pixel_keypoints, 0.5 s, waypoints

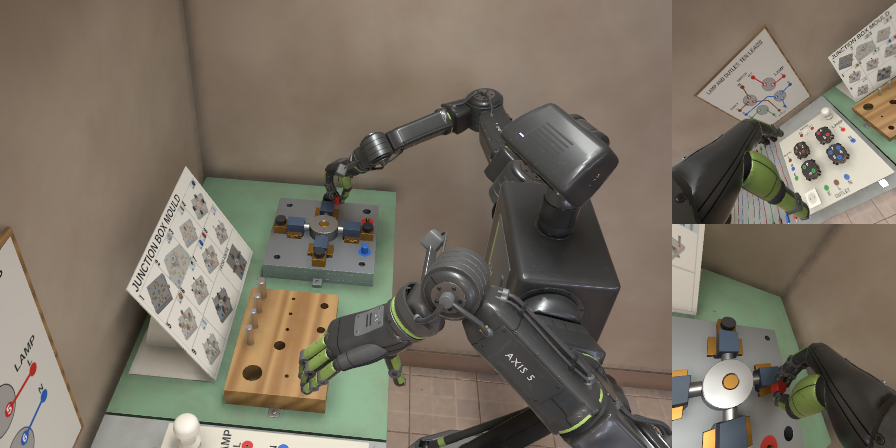R 5 -73 1746, -3 77 64, -72 -47 52, 10, tips 15 33 124, 24 58 125, 7 59 125, -10 43 56, -22 42 51. L 24 198 868, -3 77 63, 100 8 -5, 96, tips 15 12 123, 21 -106 124, 4 -106 125, -13 -107 122, -28 -104 102. Base. Camera 1173, 3 -77 -63

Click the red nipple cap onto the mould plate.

R535415506535473507529468504t501512496i499494498m500494497r500500500l501499501 L524629499563728500476717499 B500500500
